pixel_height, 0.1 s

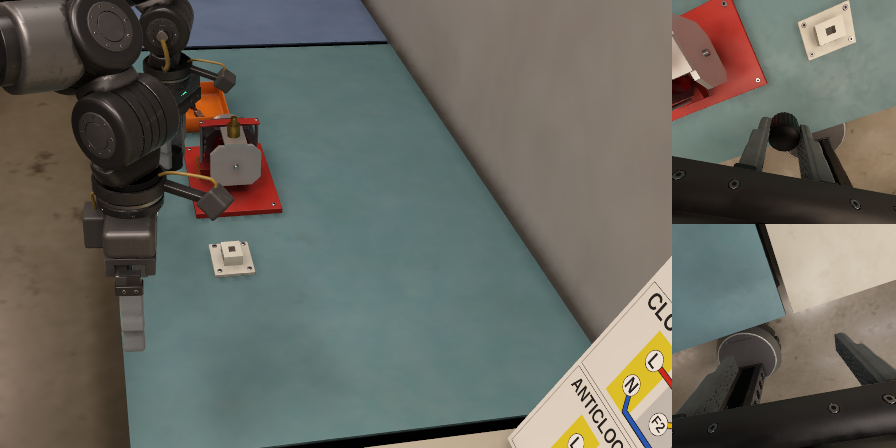R -163 632 790, 0 100 0, 13 0 -99, 110. L -198 736 1277, 1 100 0, -36 0 -93, 30. Camera 868, 4 55 83, 100 -7 0

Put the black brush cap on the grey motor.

R136300236 L185123170500483501491
